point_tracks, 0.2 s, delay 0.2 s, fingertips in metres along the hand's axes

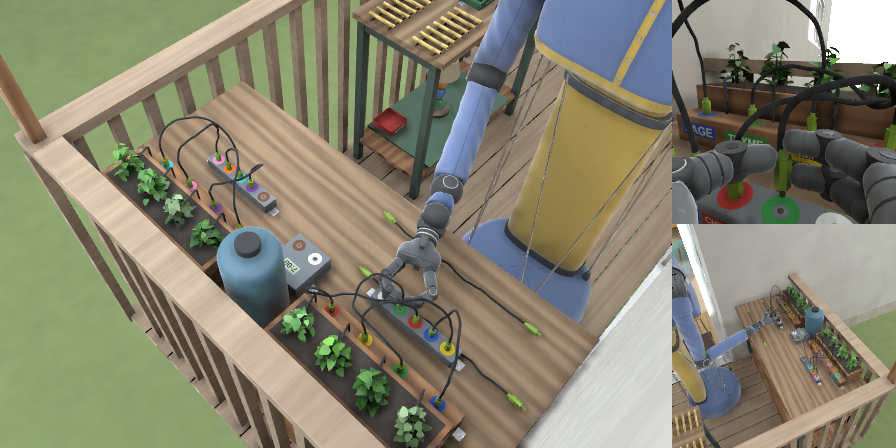R 155 188 1444, -40 78 -47, -91 -32 25, 6, tips 0 -17 158, 15 8 160, -15 15 160. Base. Camera 2195, 0 -58 -81
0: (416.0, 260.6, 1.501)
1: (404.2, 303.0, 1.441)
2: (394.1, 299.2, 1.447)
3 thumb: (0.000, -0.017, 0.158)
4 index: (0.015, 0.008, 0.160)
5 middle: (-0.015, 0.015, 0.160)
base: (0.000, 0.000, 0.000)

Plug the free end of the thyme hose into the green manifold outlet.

0: (415.8, 260.4, 1.506)
1: (403.3, 302.7, 1.448)
2: (395.5, 299.9, 1.453)
3 thumb: (0.000, -0.001, 0.149)
4 index: (0.015, -0.007, 0.152)
5 middle: (-0.015, 0.001, 0.152)
